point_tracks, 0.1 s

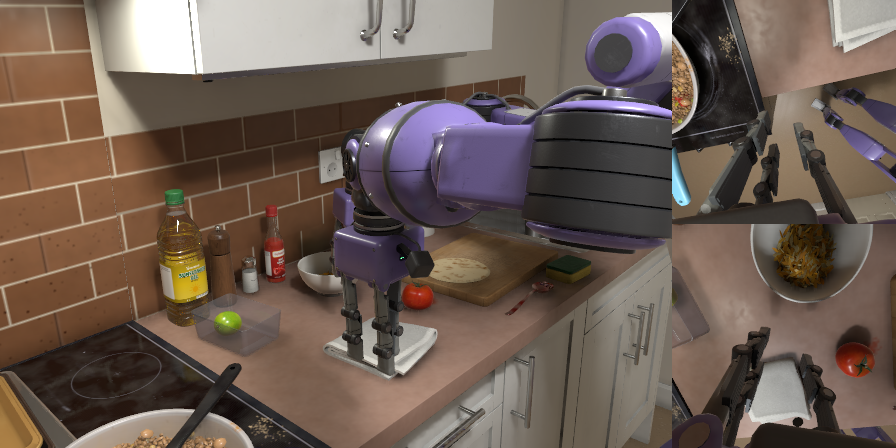R 40 93 1200, -5 94 33, 94 -6 32, 51. L 59 161 793, 4 95 30, 71 -24 66, 30. Camera 562, -4 -95 -30
0: (359.0, 212.8, 1.160)
1: (338.5, 270.9, 1.188)
2: (371.3, 267.8, 1.211)
10: (378.6, 260.0, 0.756)
11: (391.9, 337.5, 0.809)
12: (367.3, 351.4, 0.776)

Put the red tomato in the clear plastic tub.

0: (382.5, 211.0, 1.172)
1: (364.8, 270.5, 1.194)
2: (393.6, 264.0, 1.229)
10: (378.9, 259.9, 0.756)
11: (392.0, 337.5, 0.809)
12: (367.4, 351.4, 0.776)
